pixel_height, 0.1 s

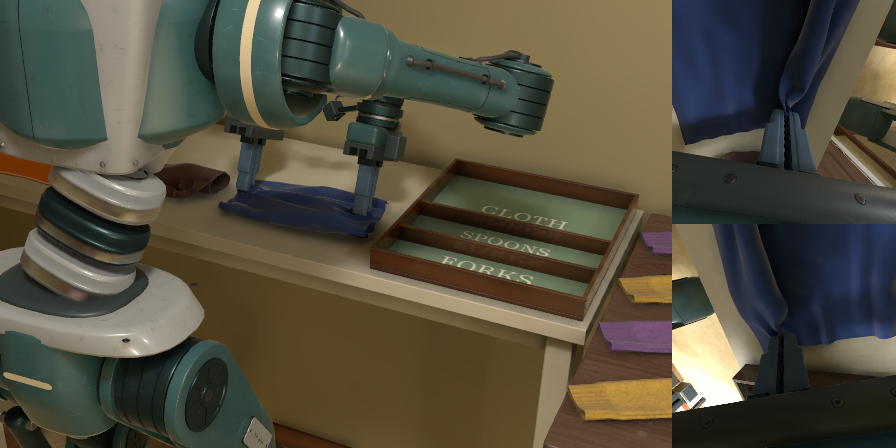R 46 679 1350, -17 92 -36, 40 40 83, 3. L -134 682 1435, -18 92 -36, -40 -40 -83, 3. Base. Camera 719, 0 46 89, 100 -1 0

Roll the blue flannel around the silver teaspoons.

R362208035496500502502 L245184033496500502501 B500500500
